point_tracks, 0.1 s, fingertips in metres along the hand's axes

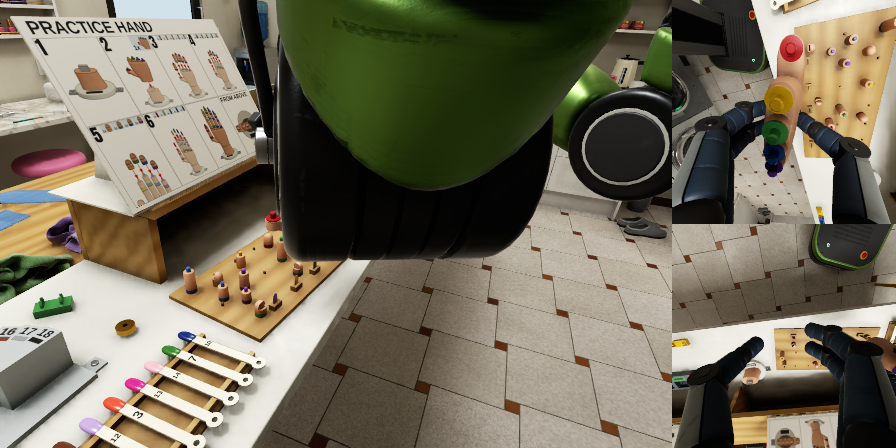R 152 -172 688, -3 89 46, -42 40 -81, 45, tips 0 -31 146, 12 31 147, -12 31 147. L -41 -42 583, 8 93 36, -73 -20 65, 24, tips 0 20 145, 12 -21 146, -12 -20 146. Base. Camera 433, 4 -89 -46
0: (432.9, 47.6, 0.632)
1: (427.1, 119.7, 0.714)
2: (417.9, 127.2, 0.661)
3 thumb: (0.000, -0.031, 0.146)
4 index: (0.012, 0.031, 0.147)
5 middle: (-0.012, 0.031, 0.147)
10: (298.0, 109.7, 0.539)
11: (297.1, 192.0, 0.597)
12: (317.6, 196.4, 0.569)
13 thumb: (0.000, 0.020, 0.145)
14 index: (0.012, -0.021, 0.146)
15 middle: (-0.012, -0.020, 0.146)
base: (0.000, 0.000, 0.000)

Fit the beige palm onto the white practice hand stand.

0: (432.8, 48.1, 0.634)
1: (427.0, 119.9, 0.715)
2: (417.8, 127.5, 0.663)
4 index: (0.012, 0.030, 0.147)
5 middle: (-0.012, 0.030, 0.147)
10: (298.1, 109.4, 0.541)
11: (300.5, 192.3, 0.594)
12: (314.1, 195.2, 0.575)
13 thumb: (0.000, -0.006, 0.132)
14 index: (0.012, 0.003, 0.135)
15 middle: (-0.012, 0.004, 0.135)
base: (0.010, -0.044, 0.029)
